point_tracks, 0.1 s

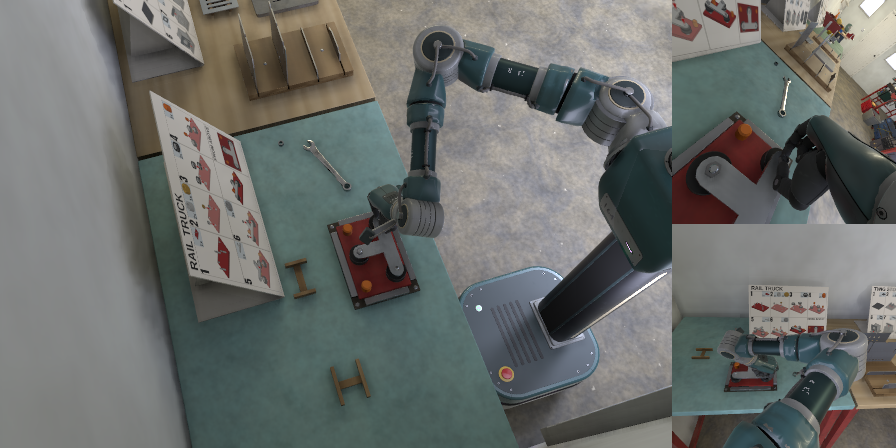R 98 -9 1319, -1 42 91, -43 -82 38, 2, tips 17 34 106, 18 57 108, 6 45 63, -10 42 56, -22 41 51. Base. Camera 1245, 0 -42 -91
0: (383.4, 194.0, 1.210)
1: (381.2, 222.9, 1.315)
2: (376.7, 214.9, 1.324)
3: (0.017, 0.034, 0.106)
4: (0.018, 0.057, 0.108)
5: (0.006, 0.045, 0.063)
6: (-0.010, 0.042, 0.056)
7: (-0.022, 0.041, 0.051)
base: (0.000, 0.000, 0.000)

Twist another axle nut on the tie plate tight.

0: (383.5, 194.5, 1.210)
1: (380.1, 223.3, 1.315)
2: (378.2, 215.3, 1.323)
3: (0.018, 0.041, 0.103)
4: (0.019, 0.050, 0.104)
5: (0.007, 0.044, 0.063)
6: (-0.011, 0.042, 0.057)
7: (-0.021, 0.041, 0.052)
